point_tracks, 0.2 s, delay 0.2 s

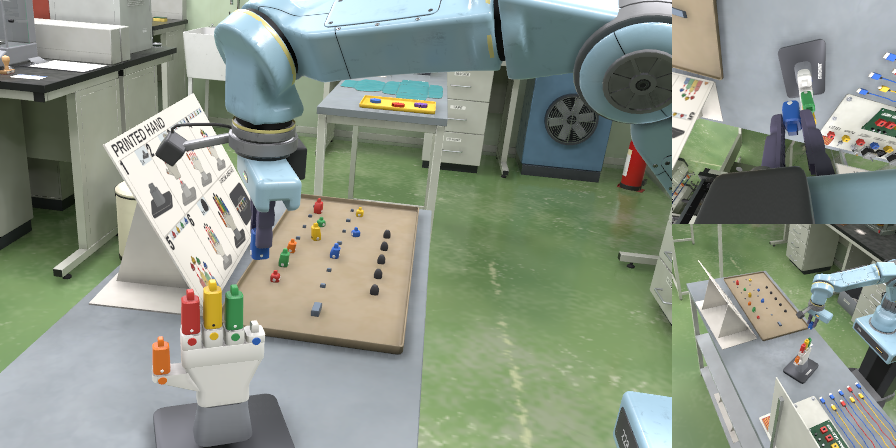R -82 3 717, -9 89 44, 31 45 -84, 17. Base. Camera 1430, 7 -93 -37
0: (263.3, 118.6, 0.664)
1: (255.2, 217.9, 0.733)
2: (262.3, 233.3, 0.702)
base: (0.000, 0.000, 0.000)

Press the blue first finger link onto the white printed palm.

0: (264.2, 117.8, 0.665)
1: (257.4, 220.5, 0.726)
2: (261.3, 228.9, 0.709)
base: (0.000, 0.033, 0.000)
